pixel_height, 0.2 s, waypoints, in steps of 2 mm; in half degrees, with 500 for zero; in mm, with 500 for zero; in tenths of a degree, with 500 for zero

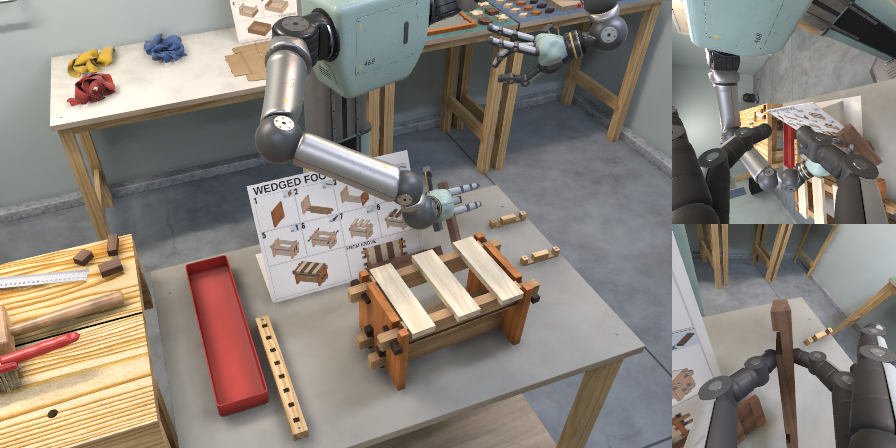R 245 970 1208, 38 51 77, 90 -40 -18, 9, tips 0 -13 144, 23 83 143, 0 13 146, -23 78 145. L 366 666 1316, -88 43 18, 45 89 7, 24, tips 0 22 144, 23 -101 130, 0 -20 146, -23 -99 133. Base. Camera 1995, -2 65 76, 100 3 0

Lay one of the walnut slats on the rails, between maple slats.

R443194524495485489491t500528484i500505496m500459471r500500500 L495065668507518492501t500500500i500498498m500500500r500496496 B500500500
